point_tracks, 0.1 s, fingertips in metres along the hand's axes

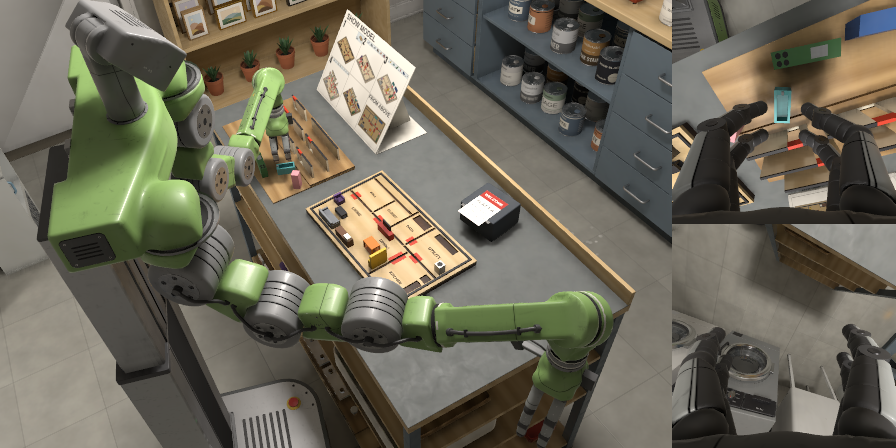R 372 307 1112, 10 68 73, 60 -62 50, 126, tips 18 -74 147, 18 74 147, -18 74 147, -18 -74 147. L -164 -220 1964, 9 68 73, -11 -72 68, 37, tips 18 26 146, 18 -27 147, -18 -27 146, -18 27 147. Base. Camera 1353, -10 -68 -73
0: (561.6, 365.1, 1.024)
1: (531.2, 434.2, 1.076)
2: (568.5, 369.7, 1.148)
3 thumb: (0.018, -0.074, 0.147)
4 index: (0.018, 0.074, 0.147)
5 middle: (-0.018, 0.074, 0.147)
6 ring: (-0.018, -0.074, 0.147)
10: (274.8, 119.4, 1.877)
11: (280.7, 144.8, 1.984)
12: (281.6, 156.8, 1.945)
13 thumb: (0.018, 0.026, 0.146)
14 index: (0.018, -0.027, 0.147)
15 middle: (-0.018, -0.027, 0.146)
16 ring: (-0.018, 0.027, 0.147)
base: (0.000, 0.000, 0.000)

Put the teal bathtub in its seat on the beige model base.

0: (561.6, 365.1, 1.024)
1: (531.2, 434.1, 1.076)
2: (568.4, 369.7, 1.148)
10: (274.9, 119.6, 1.877)
11: (280.7, 144.9, 1.984)
12: (281.8, 157.0, 1.945)
15 middle: (-0.018, -0.026, 0.146)
